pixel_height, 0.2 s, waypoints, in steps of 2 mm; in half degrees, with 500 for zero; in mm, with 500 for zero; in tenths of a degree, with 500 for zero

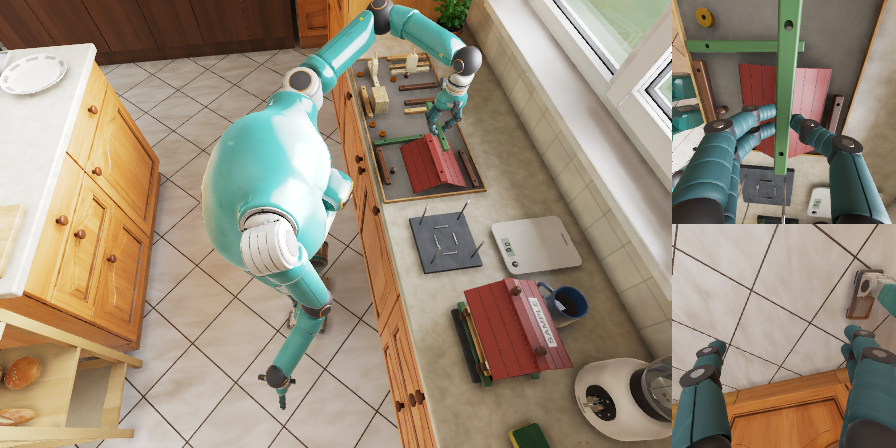R -187 1452 155, 0 100 0, 8 0 100, 126, tips 0 -75 146, 12 74 147, -12 74 147. L 324 827 828, -5 100 0, 99 5 14, 12, tips 0 14 145, 12 -15 146, -12 -15 146. Base. Camera 1866, 0 86 50, 100 0 0

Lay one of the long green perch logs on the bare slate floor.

R286383207500500500500i500500500m500500500 L442142521500500500488t500477488i500519492m500519492 B500500500
